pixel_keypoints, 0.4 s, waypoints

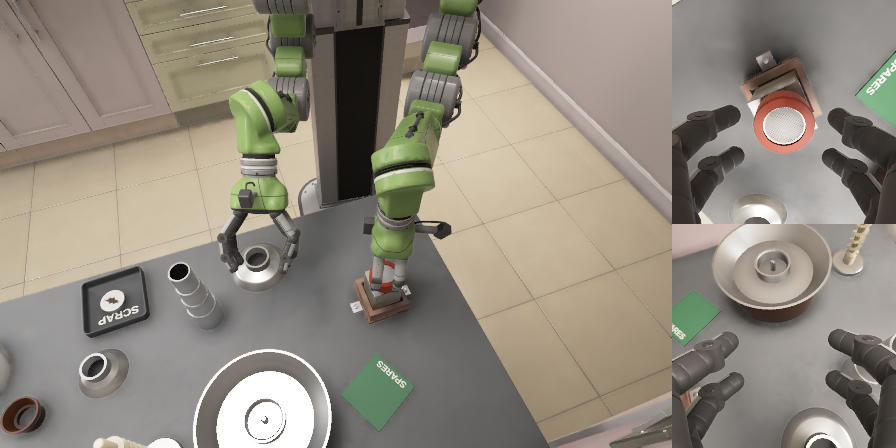R -130 66 721, -2 98 21, -100 -3 5, 68, tips 18 -42 147, 18 42 147, -18 42 147, -18 -42 147. L 96 77 775, 2 59 81, -13 80 -58, 66, tips 18 41 147, 18 -41 147, -18 -40 146, -18 40 147. Base. Camera 828, -2 -57 -82

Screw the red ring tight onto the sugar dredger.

R423452500451557500398554500t500499500m500500500r500500500 L582457508570560472570515489t500500500i500500500m500500500r500500500 B500500500
